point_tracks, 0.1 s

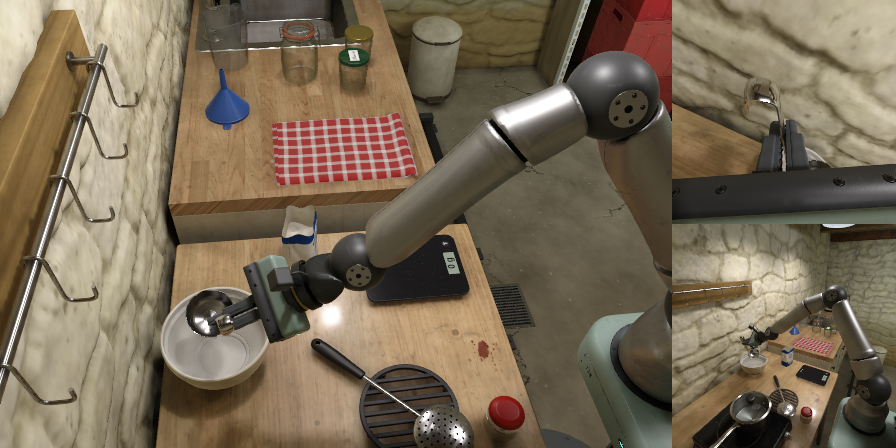R -166 143 819, -88 41 24, -37 -91 22, 3. Base. Camera 1002, 1 -68 -74
0: (291.0, 290.8, 0.791)
1: (220.9, 331.0, 0.817)
2: (215.6, 315.4, 0.822)
base: (0.000, 0.000, 0.000)

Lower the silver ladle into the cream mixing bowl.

0: (294.3, 308.3, 0.813)
1: (224.8, 344.3, 0.839)
2: (220.4, 331.3, 0.843)
